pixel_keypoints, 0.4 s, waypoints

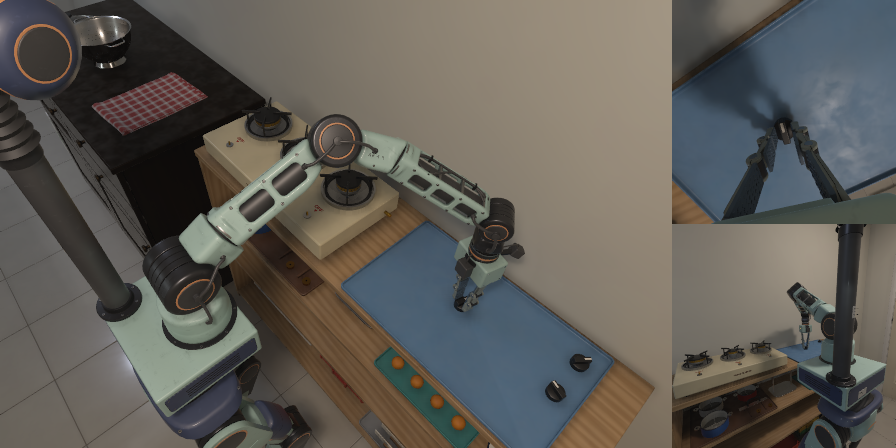R 307 177 1093, -1 66 75, 44 68 -59, 26. Base. Camera 980, 1 -65 -76

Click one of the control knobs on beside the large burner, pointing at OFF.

R638566503623605496628614509 B500500500
